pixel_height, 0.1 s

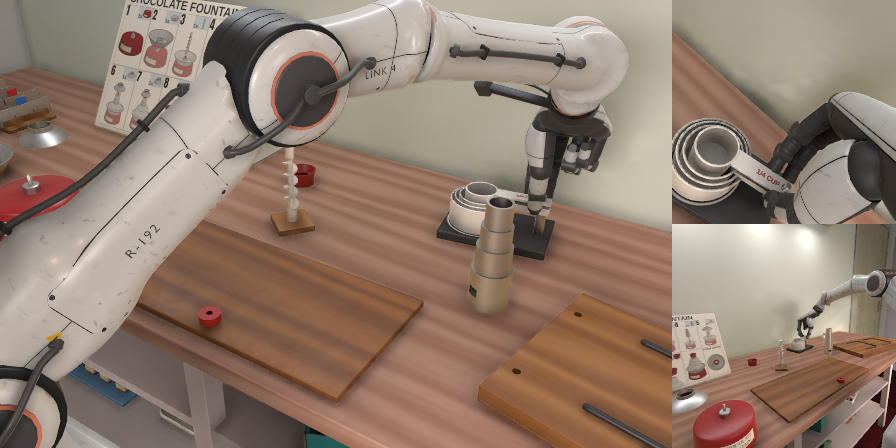R 314 472 904, -3 100 3, 38 -2 93, 17, tips 22 46 176, 34 84 178, 10 83 178, -14 61 79, -31 59 72. Base. Camera 553, 0 50 87, 100 0 0

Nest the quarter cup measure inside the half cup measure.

R537197077500500500485t501517495i499493497m499490496r500500500l501500500
